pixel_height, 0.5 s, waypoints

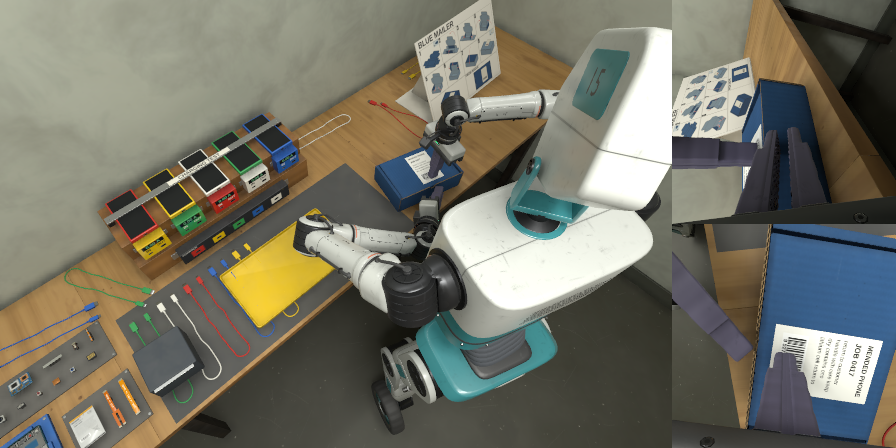R 293 966 774, -1 100 3, -46 -3 89, 0. L 309 994 721, 36 31 88, 18 90 -39, 10. Base. Camera 1049, -1 85 52, 100 1 0

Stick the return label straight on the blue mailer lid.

R427136134520431493515 L403190123500500500524 B500500500
